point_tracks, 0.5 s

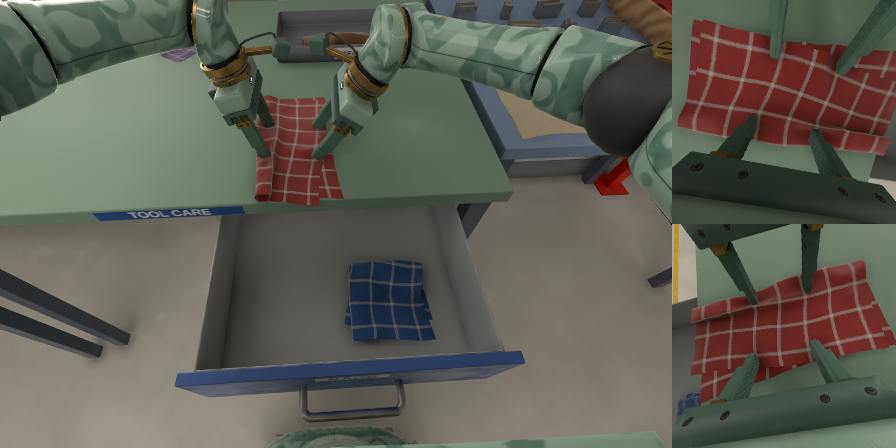R -30 -158 580, -56 47 68, -3 -83 55, 72. L -130 -163 586, 24 54 81, 2 83 -56, 72. Base. Head -3 56. Camera 1270, 0 -56 -83
0: (358.6, 85.9, 0.498)
1: (318.7, 154.5, 0.554)
2: (318.5, 119.9, 0.605)
10: (231.6, 74.7, 0.489)
11: (261.9, 151.9, 0.560)
12: (266.9, 118.1, 0.611)
base: (0.000, 0.000, 0.000)
head: (-0.053, 0.979)

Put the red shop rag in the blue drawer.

0: (357.8, 87.3, 0.500)
1: (318.8, 151.9, 0.563)
2: (318.6, 124.7, 0.603)
10: (232.0, 75.4, 0.490)
11: (262.9, 146.9, 0.569)
12: (266.4, 123.2, 0.605)
